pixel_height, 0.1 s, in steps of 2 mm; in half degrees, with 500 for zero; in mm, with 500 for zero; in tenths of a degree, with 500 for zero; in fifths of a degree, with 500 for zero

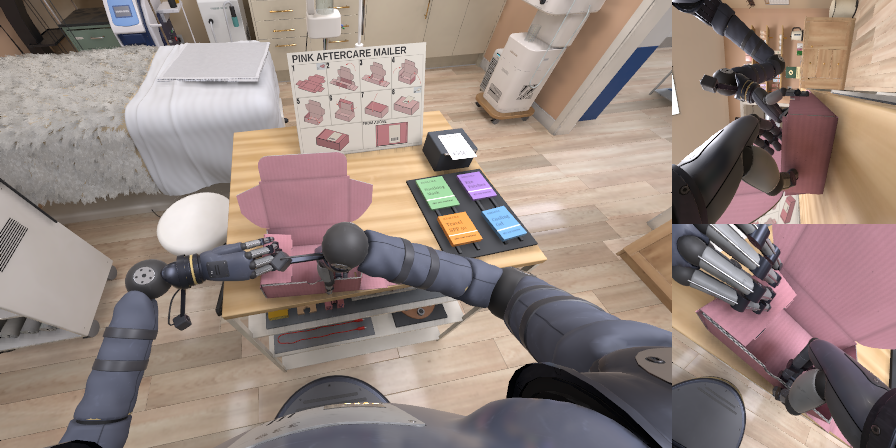R -20 576 250, 3 95 -32, -23 32 92, 0, tips 15 32 123, 20 45 124, 4 44 122, -12 43 120, -27 49 109. L -155 537 302, 48 54 69, -87 38 31, 42, tips 15 -21 124, 20 -84 125, 4 -73 125, -12 -72 122, -27 -75 109. Base. Head -8 54. Camera 1482, 0 81 59, 100 0 0

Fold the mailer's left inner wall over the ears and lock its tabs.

R326284451499500500500t500528488i499490495m501491495l500501500 L265255473490508492498t500501500i500505500m500500500r500500500l500500500 B500500500
